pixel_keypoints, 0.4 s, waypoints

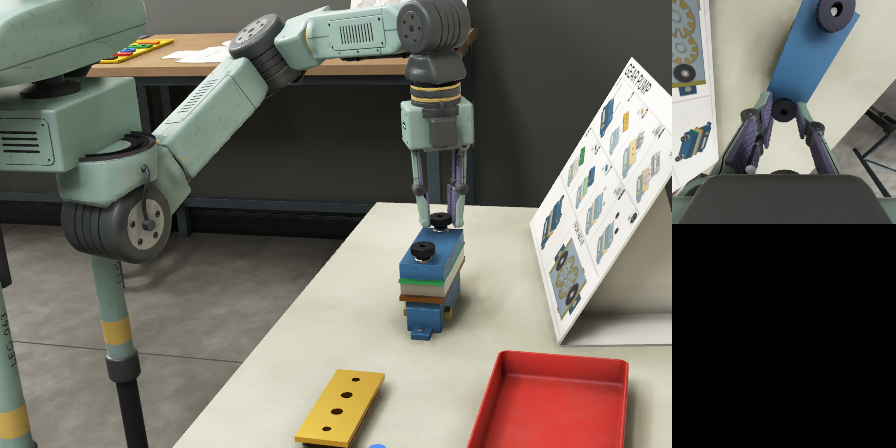R 138 -17 1282, 7 94 34, -99 10 -8, 28. Base. Camera 1406, -7 -94 -34

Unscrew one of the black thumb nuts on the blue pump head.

R599347500626474500579482499 B500500500
